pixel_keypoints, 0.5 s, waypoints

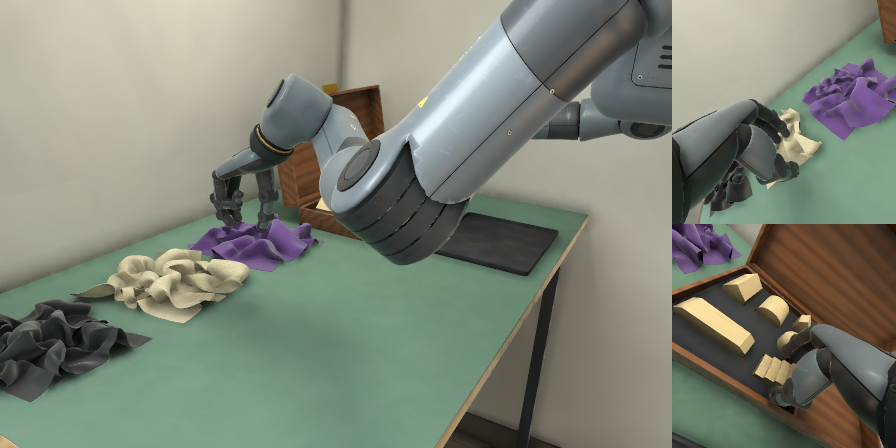R 173 -56 1329, 0 95 31, -85 -16 50, 43, tips 17 17 124, 26 77 125, 6 76 125, -13 41 60. L -141 -7 923, -4 93 36, 86 21 -47, 40, tips 17 -18 124, 26 -75 124, 6 -75 125, -13 -40 66. Base. Camera 1224, 4 -94 -34

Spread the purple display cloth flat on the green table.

R576379498585459499563455497t500500500i500499500m500500500r500499505 L410382500427498499396486501t500500500i500500500m500500500r500500500 B500500500
